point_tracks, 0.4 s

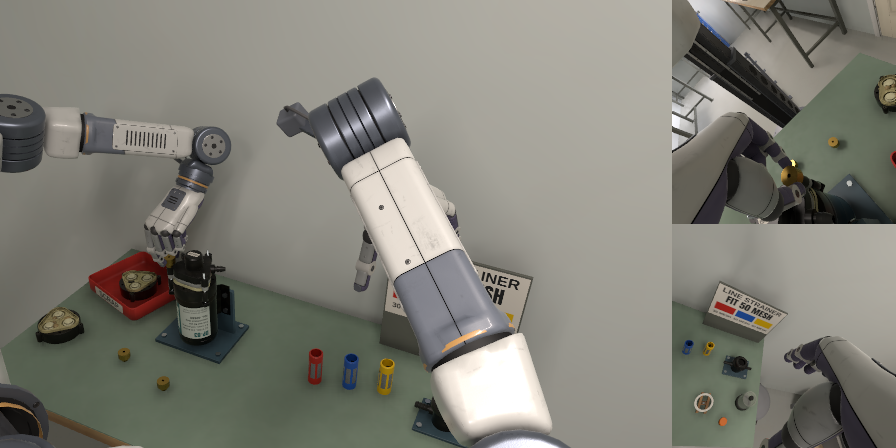R 68 42 717, -6 86 52, 67 -35 66, 96, tips 15 -12 123, 21 106 124, 4 106 125, -13 107 122, -28 104 102. L -313 61 1157, -5 86 50, 54 -40 74, 9, tips 19 -29 125, 16 -61 125, 7 -45 63, -10 -43 56, -22 -42 51. Camera 875, 6 -85 -52
0: (405.6, 165.7, 0.655)
1: (361.4, 279.7, 0.679)
2: (422.1, 240.7, 0.755)
3: (0.015, -0.012, 0.123)
4: (0.021, 0.106, 0.124)
5: (0.004, 0.106, 0.125)
6: (-0.013, 0.107, 0.122)
7: (-0.028, 0.104, 0.102)
10: (162.0, 199.2, 1.097)
11: (173.4, 252.3, 1.168)
12: (161.9, 259.2, 1.147)
13: (0.019, -0.029, 0.125)
14: (0.016, -0.061, 0.125)
15: (0.007, -0.045, 0.063)
16: (-0.010, -0.043, 0.056)
17: (-0.022, -0.042, 0.051)

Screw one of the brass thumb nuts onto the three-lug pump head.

0: (404.8, 165.4, 0.655)
1: (360.6, 279.6, 0.678)
2: (421.5, 240.5, 0.755)
10: (161.0, 190.1, 1.086)
11: (173.4, 243.3, 1.160)
12: (159.4, 251.3, 1.135)
13: (0.016, -0.026, 0.125)
14: (0.015, -0.066, 0.125)
15: (0.006, -0.045, 0.063)
16: (-0.010, -0.043, 0.057)
17: (-0.021, -0.042, 0.051)
